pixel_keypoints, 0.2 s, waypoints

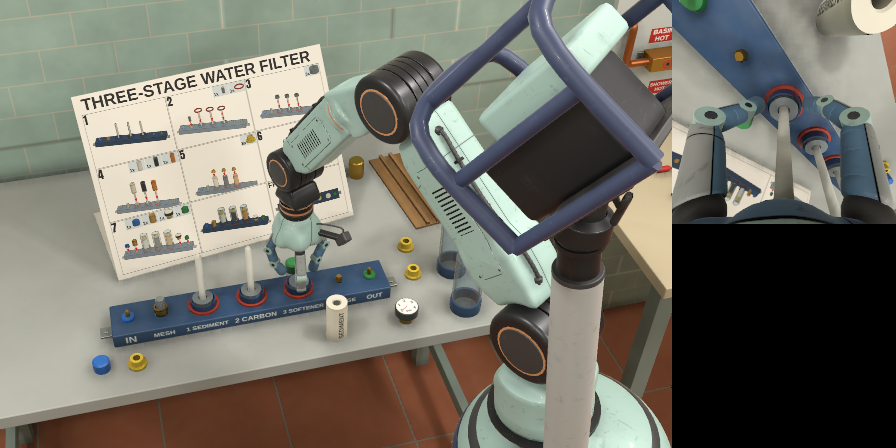R -70 91 1724, -1 76 65, -79 40 -47, 49, tips 0 -33 147, 28 16 147, -28 16 147. Base. Camera 1266, 1 -76 -65

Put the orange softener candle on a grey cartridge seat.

R468488502485549503454574501t500500500i501501500m498501500
